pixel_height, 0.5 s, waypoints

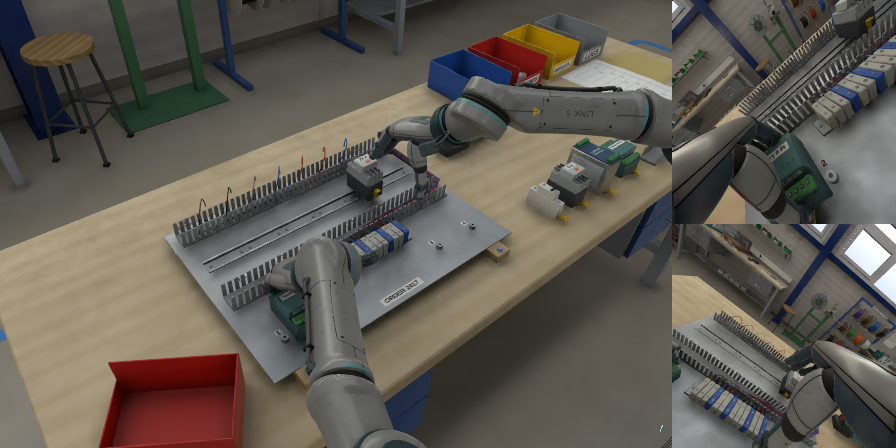R 103 541 736, -14 99 8, -60 -15 79, 93, tips 15 -10 122, 21 104 119, 4 105 123, -13 106 120, -28 102 98. L -64 732 608, -1 100 1, 60 1 -80, 88, tips 15 4 122, 21 -100 120, 4 -98 123, -13 -97 119, -28 -94 102. Camera 766, 0 67 74, 100 0 0

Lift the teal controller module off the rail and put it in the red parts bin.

R395172225t500499499i500501500m500501500r500500500l500500500 L300301034500500500481t502449493i499526503m500515500r501507501l500500501
